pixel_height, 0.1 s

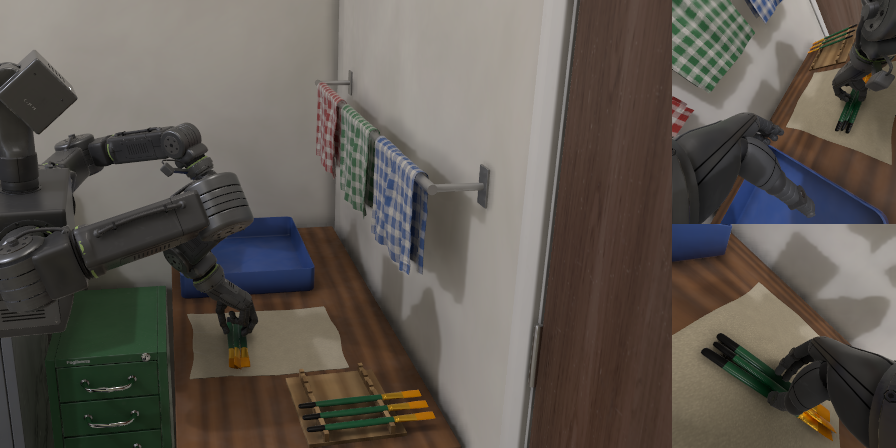R -192 755 1498, -4 100 0, 100 4 8, 22, tips 13 22 104, 20 56 105, 5 57 105, -8 34 55, -18 33 50. L -246 599 1704, 0 100 0, -94 0 33, 81, tips 13 10 103, 18 -89 104, 3 -90 105, -11 -90 102, -24 -88 86. Base. Camera 781, 1 33 94, 100 -2 0

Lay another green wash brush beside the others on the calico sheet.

R235323038500500500501t500500500i500501500m500500500r500500500l500500500 L219222182
